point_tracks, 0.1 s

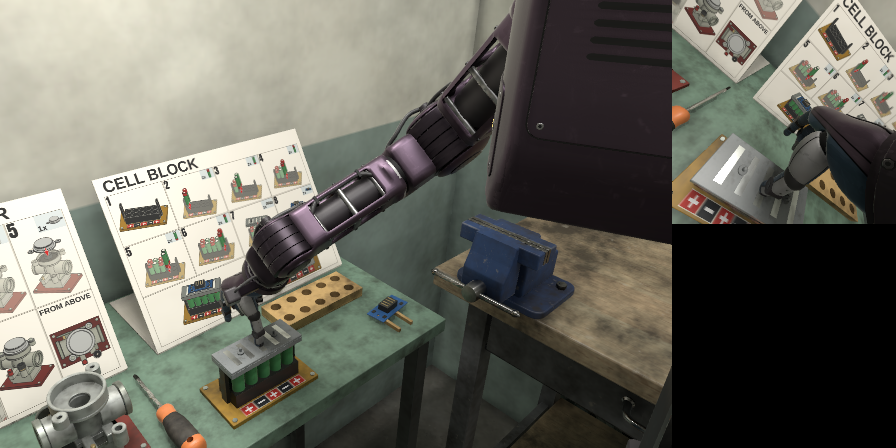R -143 156 824, -2 89 45, -67 -34 66, 47, tips 11 -2 104, 13 78 106, 5 37 62, -8 34 55, -18 33 50. Camera 1415, 2 -88 -47
0: (235.6, 257.6, 0.770)
1: (253.3, 336.6, 0.802)
2: (228.8, 315.9, 0.846)
3: (0.011, -0.002, 0.104)
4: (0.013, 0.078, 0.106)
5: (0.005, 0.037, 0.062)
6: (-0.008, 0.034, 0.055)
7: (-0.018, 0.033, 0.050)

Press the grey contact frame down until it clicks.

0: (235.8, 257.6, 0.770)
1: (252.6, 335.9, 0.803)
2: (229.6, 316.5, 0.844)
3: (0.013, 0.002, 0.104)
4: (0.013, 0.079, 0.106)
7: (-0.018, 0.033, 0.049)
